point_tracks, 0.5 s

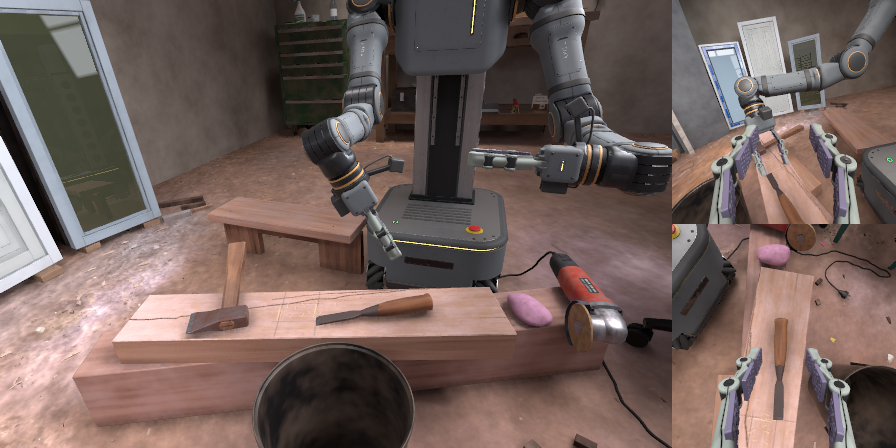R 101 37 704, 52 77 37, 9 38 -92, 56. L 248 -115 628, -91 -15 38, 41 -26 88, 64. Camera 741, -5 -90 -43
0: (356.3, 192.6, 0.659)
1: (383.0, 234.3, 0.738)
2: (391.7, 251.1, 0.669)
10: (558.0, 162.2, 0.582)
11: (479.7, 154.3, 0.665)
12: (476.7, 158.9, 0.591)

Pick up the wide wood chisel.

0: (357.3, 220.8, 0.683)
1: (383.0, 258.3, 0.762)
2: (391.4, 276.9, 0.692)
10: (550.9, 195.3, 0.606)
11: (476.3, 183.7, 0.689)
12: (473.0, 191.7, 0.615)
